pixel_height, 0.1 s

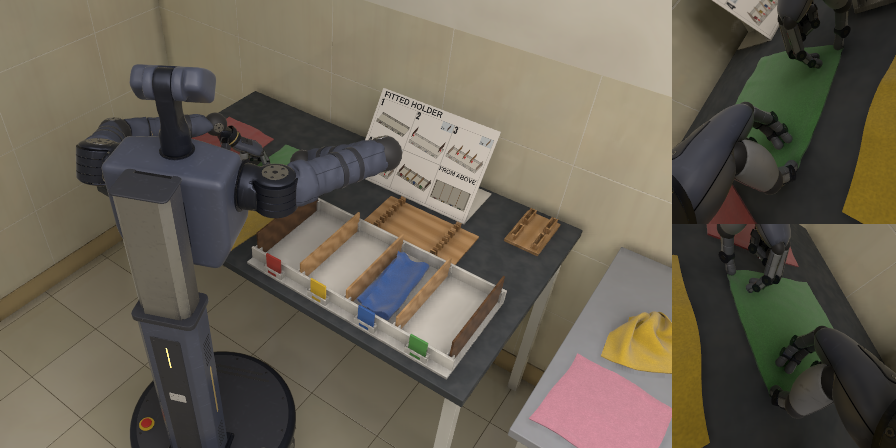R -100 1330 1677, 0 100 2, -12 -2 99, 24, tips 15 29 123, 23 69 124, 6 67 123, -10 40 63, -21 39 57. L -243 1331 1778, 2 100 1, -97 2 -22, 23, tips 15 -30 122, 23 -68 124, 6 -67 123, -9 -40 63, -21 -39 58. Base. Camera 1336, 2 66 75, 100 -2 0

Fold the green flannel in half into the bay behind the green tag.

R295190002501500500478t502516496i499492499m500494499r500500497l501500498 L254172001500500500480t502486497i500508499m500507499r500500497l501500498 B500500500
